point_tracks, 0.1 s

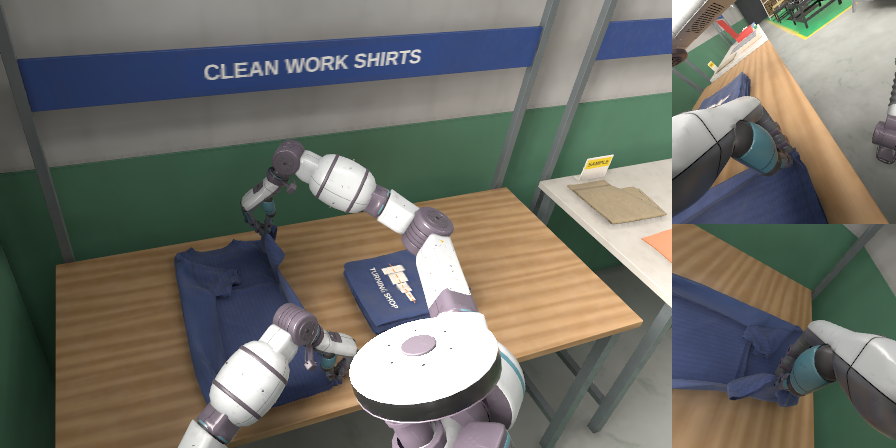R -219 11 1702, 12 76 64, -99 15 1, 0, tips 22 50 154, 30 66 155, 6 62 154. L 3 398 1491, -7 78 62, -91 20 -36, 0, tips 21 -46 154, 29 -65 156, 5 -63 154. Base. Camera 1262, 8 -78 -62
0: (254.6, 195.6, 1.625)
1: (266.1, 226.3, 1.702)
2: (259.6, 227.3, 1.702)
3: (0.022, 0.050, 0.154)
4: (0.030, 0.066, 0.155)
5: (0.006, 0.062, 0.154)
10: (339.4, 343.6, 1.417)
11: (332.6, 373.9, 1.488)
12: (339.4, 371.6, 1.495)
13: (0.021, -0.046, 0.154)
14: (0.029, -0.065, 0.156)
15: (0.005, -0.063, 0.154)
base: (0.000, 0.000, 0.000)

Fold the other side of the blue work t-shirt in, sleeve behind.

0: (254.5, 195.5, 1.625)
1: (266.1, 226.3, 1.702)
2: (259.5, 227.3, 1.702)
3: (0.026, 0.083, 0.139)
4: (0.029, 0.044, 0.145)
5: (0.007, 0.054, 0.149)
10: (333.7, 339.7, 1.396)
11: (329.2, 369.9, 1.470)
12: (336.1, 367.3, 1.476)
13: (0.025, -0.078, 0.140)
14: (0.028, -0.042, 0.145)
15: (0.006, -0.054, 0.149)
